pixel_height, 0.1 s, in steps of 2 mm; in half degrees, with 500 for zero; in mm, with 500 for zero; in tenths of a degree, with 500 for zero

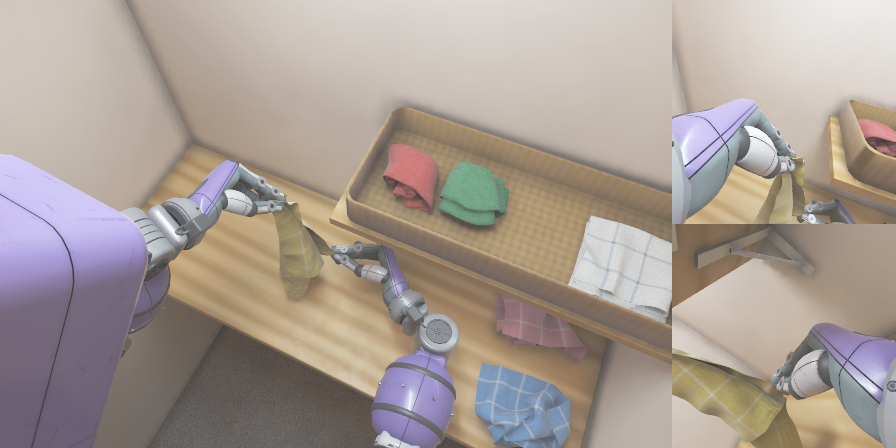R -36 807 392, -96 5 29, 29 0 96, 0, tips 14 47 123, 23 50 126, 3 46 125, -13 47 122. L -119 611 385, 69 71 14, 11 9 -99, 0, tips 15 -40 125, 22 -50 126, 4 -48 126, -13 -47 122. Base. Camera 1748, -4 87 49, 100 5 0

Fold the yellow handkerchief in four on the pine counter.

Rt503514494i497490496m501496498r500501500 L274200568500500500501t502480492i498512495m501507497r500499499 B500500500
